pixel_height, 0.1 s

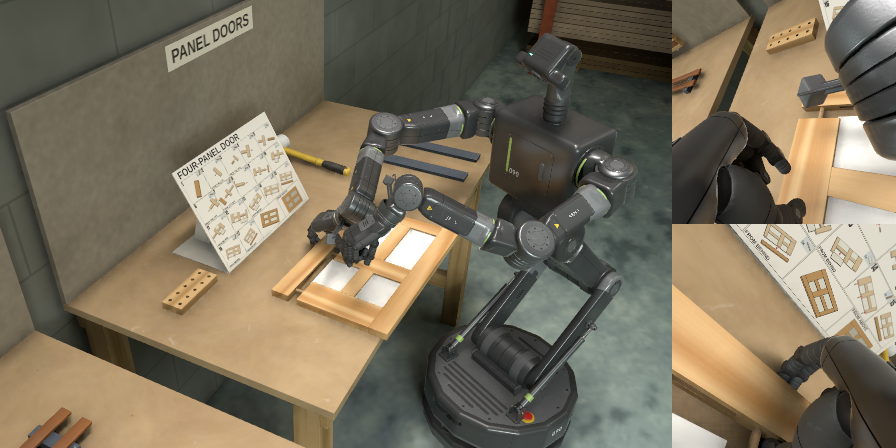R -14 1085 1470, 8 96 25, -83 -7 55, 49, tips 11 14 123, 24 77 126, 7 79 126, -10 42 57, -22 41 51. L 65 971 1254, 0 100 0, 99 0 17, 14, tips 15 -26 124, 15 -68 125, 6 -43 74, -10 -40 66, -22 -39 60. Base. Camera 1100, 1 57 82, 100 -1 0

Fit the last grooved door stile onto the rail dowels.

R326247008500500499527t505484501i500515499m499510499r500498507l500499504 L357261129500500500499t500500500i500500500m500500500l500500500 B500500500
